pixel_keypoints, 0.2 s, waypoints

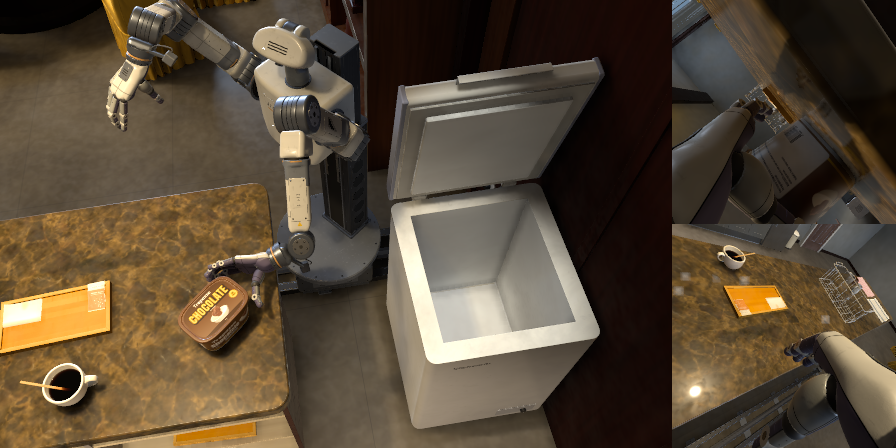R -488 -278 1523, 5 54 84, -69 63 -36, 96, tips 15 -12 123, 21 106 124, 4 106 125, -13 107 122, -28 104 102. L -263 184 1546, -50 82 -29, 81 32 -50, 96, tips 15 36 106, 21 -130 107, 4 -130 108, -13 -130 105, -30 -123 86. Base. Camera 2352, -5 -54 -84

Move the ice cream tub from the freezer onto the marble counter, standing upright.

L424543501t499500500i500500500m500500500r500500500l499498497 B500500500
